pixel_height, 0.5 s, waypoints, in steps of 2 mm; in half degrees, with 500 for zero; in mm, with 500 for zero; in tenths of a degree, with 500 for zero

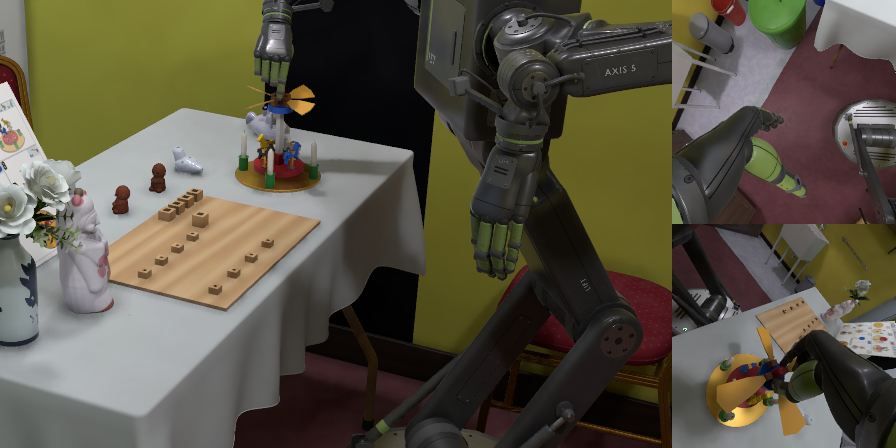R -77 704 2244, 0 100 -1, -1 -1 -100, 11, tips 15 28 125, 15 65 126, 6 44 74, -10 40 66, -21 39 60. L 264 606 1358, 38 83 42, 55 -56 62, 96, tips 15 12 123, 21 -106 124, 4 -106 125, -13 -107 122, -28 -104 102. Base. Camera 1635, 2 41 91, 100 -6 0

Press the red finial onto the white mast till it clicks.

R279090466500502501489t501510498i502488498m500500499r500500500l500500499 L507232515 B500500500
